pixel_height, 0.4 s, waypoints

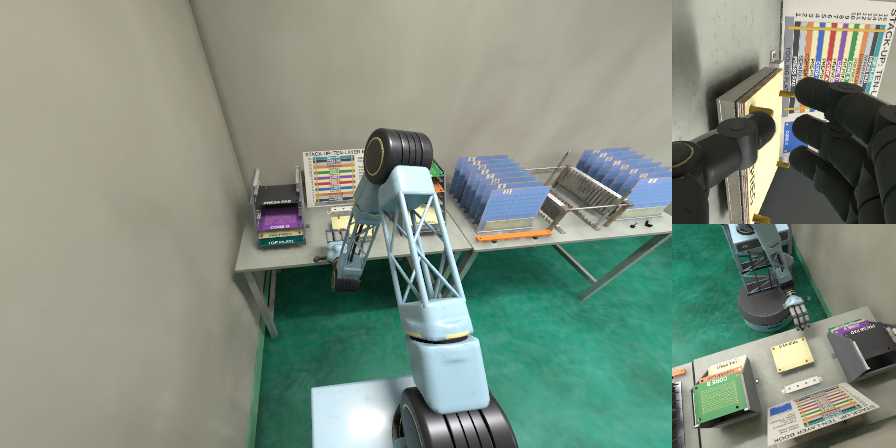R -3 778 745, -12 25 96, -2 -97 25, 12, tips 0 -19 175, 30 16 178, 0 17 178, -30 16 178. Base. Head -6 43. Camera 877, 0 68 73, 100 0 0

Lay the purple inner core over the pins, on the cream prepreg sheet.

R299234119496501499501t500499500i500500500m500501500r500500500 B500500500 E500500
